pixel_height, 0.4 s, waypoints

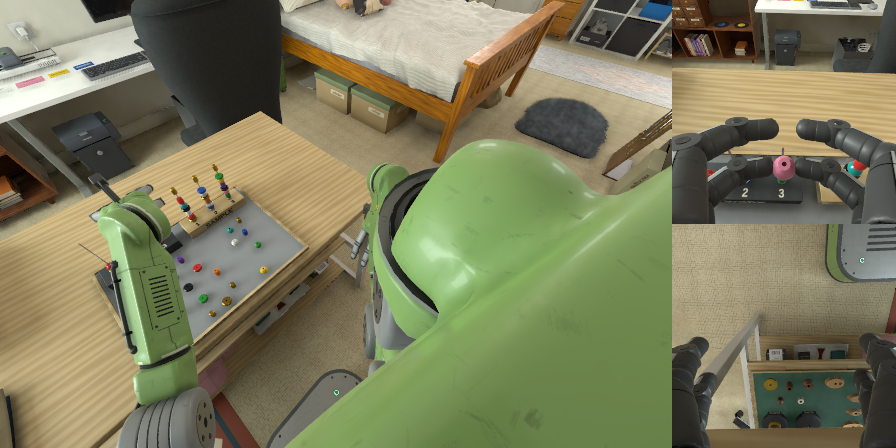R 115 677 428, 0 100 0, -68 0 -73, 126, tips 18 -74 147, 18 74 147, -18 74 147, -18 -74 147. L -478 478 401, -63 50 59, 69 0 73, 13, tips 18 16 129, 18 -12 129, -18 -15 130, -18 16 130. Base. Camera 672, 0 81 59, 100 0 0

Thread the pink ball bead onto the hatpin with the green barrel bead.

R374242000 L126204194500500500499t500500500i500500500m500503498r500496498 B500500500
